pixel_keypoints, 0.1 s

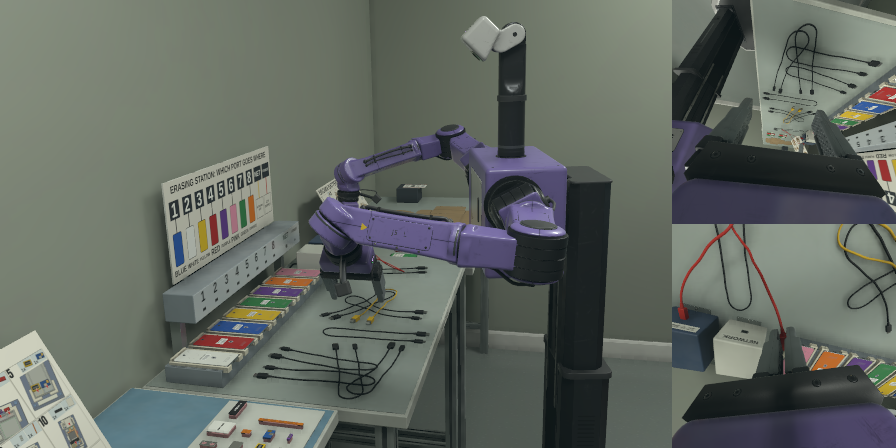R 33 47 2084, -4 97 23, 17 23 -96, 10. L 43 134 1318, 21 65 73, -95 -3 30, 84. Base. Camera 691, -5 -97 -24

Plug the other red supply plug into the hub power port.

R494460503493514503491517507 L509543500 B500500500
